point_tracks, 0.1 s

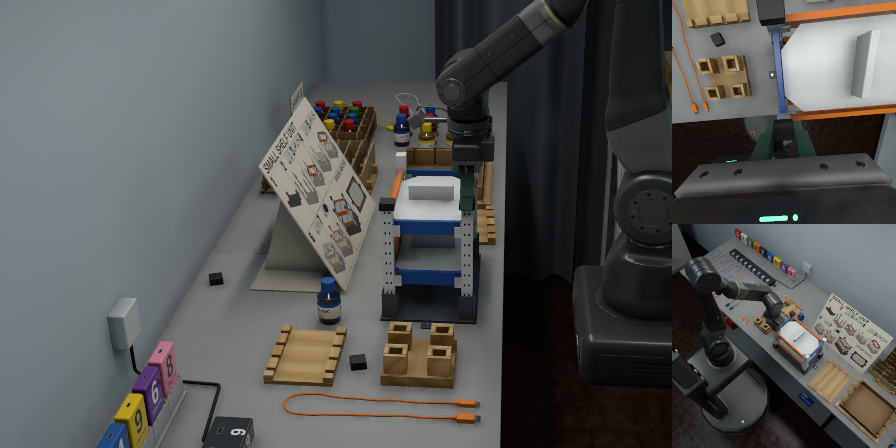R 227 -42 1717, 5 90 42, 16 -42 89, 26. Base. Camera 936, -5 -91 -42
0: (466.6, 133.5, 1.666)
1: (465.4, 204.2, 1.696)
2: (466.6, 193.6, 1.737)
base: (0.000, 0.000, 0.000)

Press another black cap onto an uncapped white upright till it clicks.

0: (466.4, 135.2, 1.668)
1: (465.4, 202.8, 1.709)
2: (466.0, 198.0, 1.727)
